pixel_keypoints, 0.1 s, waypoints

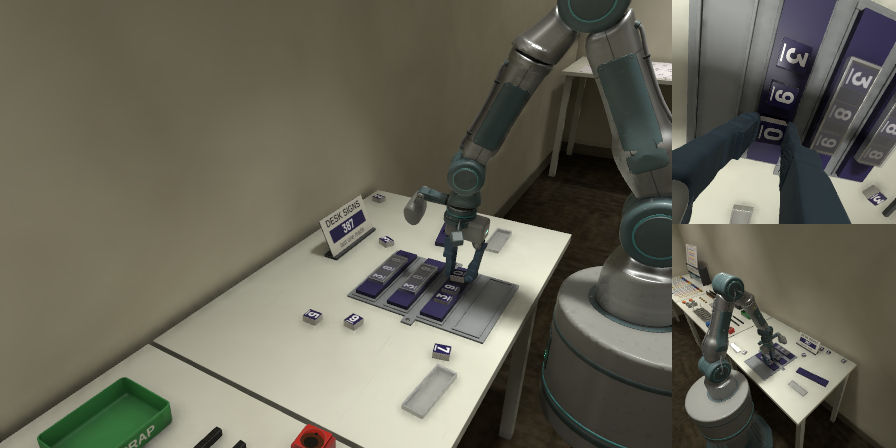R 265 106 1227, 0 85 52, -84 -28 46, 30. Base. Camera 678, -1 -90 -44

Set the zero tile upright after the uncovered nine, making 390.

R623503502624574504607565500 B500500500
